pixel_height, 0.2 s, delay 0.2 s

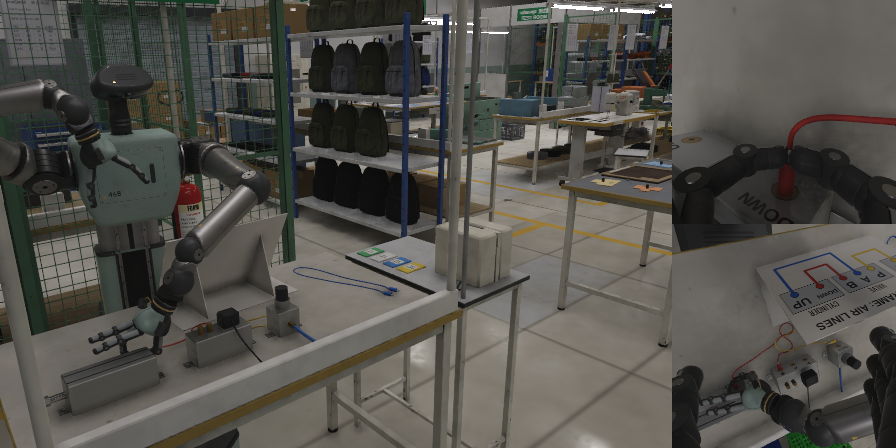R -606 334 1465, 30 94 17, 81 -35 46, 126, tips 0 -75 145, 23 74 147, 0 74 147, -23 74 147. L -536 717 1223, -55 81 -21, 63 57 53, 0, tips 0 13 130, 23 -104 128, 0 -5 132, -23 -103 128. Base. Camera 754, -1 29 96, 100 2 0

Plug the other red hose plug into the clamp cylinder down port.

L130357037500500500501t500501500i500499499m500499500r500501501 B500500500
